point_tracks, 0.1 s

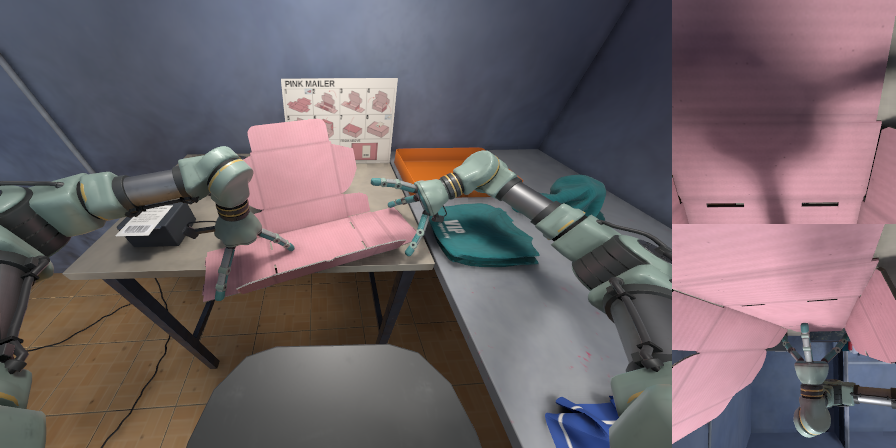R 132 -23 585, -86 41 30, -20 27 -94, 142, tips 0 -109 127, 94 55 129, -95 55 129. L -222 90 554, -10 76 65, -77 -47 44, 142, tips 0 109 127, 96 -55 129, -96 -55 128. Base. Camera 1293, 0 -74 -67
0: (431.1, 193.7, 0.549)
1: (385.2, 207.9, 0.662)
2: (386.1, 222.5, 0.509)
3: (0.000, -0.109, 0.127)
4: (0.094, 0.055, 0.129)
5: (-0.095, 0.055, 0.129)
10: (236.4, 222.5, 0.476)
11: (227.2, 242.5, 0.589)
12: (266.1, 278.4, 0.518)
13: (0.000, 0.109, 0.127)
14: (0.096, -0.055, 0.129)
15: (-0.096, -0.055, 0.128)
base: (0.000, 0.000, 0.000)

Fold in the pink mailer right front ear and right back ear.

0: (418.5, 191.5, 0.562)
1: (375.5, 206.8, 0.673)
2: (374.1, 219.2, 0.519)
4: (0.095, 0.055, 0.128)
5: (-0.096, 0.056, 0.129)
10: (240.6, 226.8, 0.485)
11: (226.4, 246.0, 0.592)
12: (264.9, 283.5, 0.524)
14: (0.095, -0.055, 0.129)
15: (-0.080, -0.048, 0.139)
